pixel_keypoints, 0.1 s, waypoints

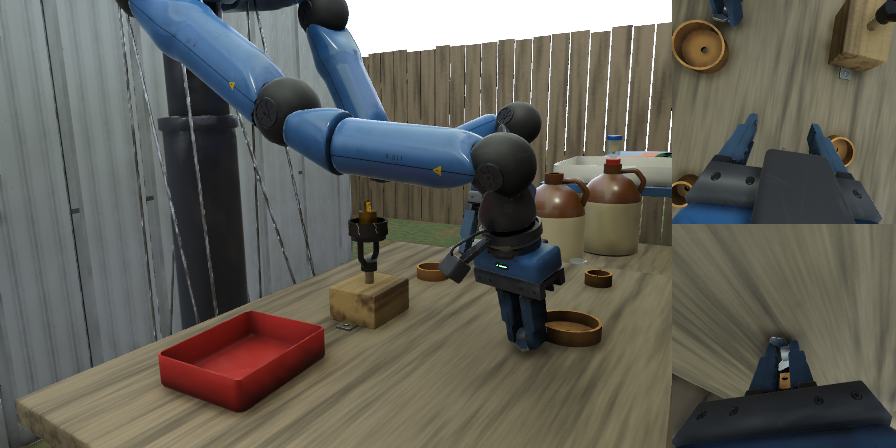R 241 137 688, 25 91 34, -58 -14 80, 18. L 250 45 888, -25 96 -14, -80 -13 59, 72. Base. Camera 303, -4 -98 -20

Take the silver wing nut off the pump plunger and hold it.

R676509494699642498679632489 L666435500625532500679547501 B500500500
